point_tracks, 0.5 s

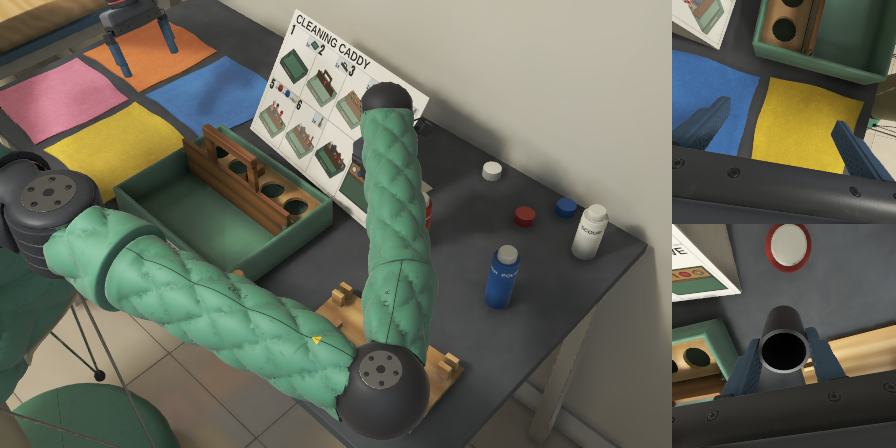R 85 -44 1371, 1 69 72, 71 50 -49, 46. L -393 -348 1582, 30 83 47, -68 53 -50, 110. Base. Camera 1929, 0 -69 -72
0: (383.5, 149.0, 1.284)
1: (367.9, 190.2, 1.387)
2: (394.7, 207.7, 1.355)
10: (124.8, 3.5, 1.525)
11: (123.7, 71.6, 1.549)
12: (173.4, 45.8, 1.614)
base: (0.000, 0.000, 0.000)

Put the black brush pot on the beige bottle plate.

0: (329.4, 130.0, 1.319)
1: (319.7, 172.6, 1.420)
2: (341.0, 186.9, 1.392)
10: (124.7, 3.5, 1.525)
11: (123.6, 71.5, 1.549)
12: (173.3, 45.8, 1.614)
